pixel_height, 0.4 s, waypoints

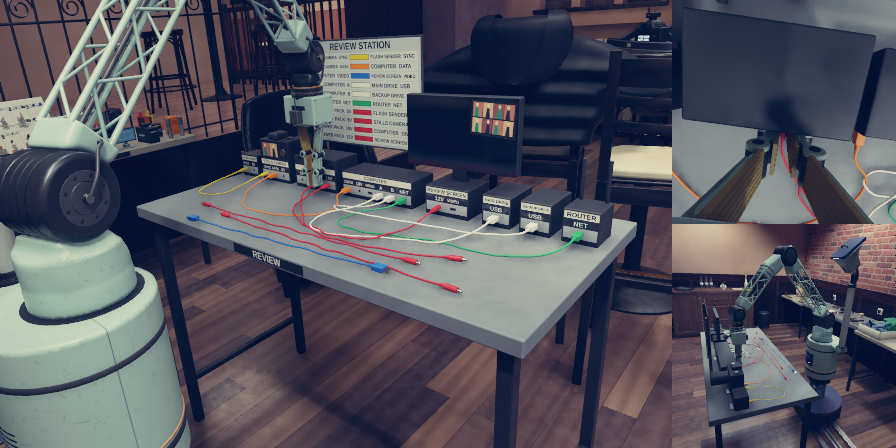R -95 421 1491, -1 100 0, 73 1 -68, 11. Base. Camera 466, -3 36 93, 100 8 0

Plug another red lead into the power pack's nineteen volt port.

R316177044501500499489 B500500500
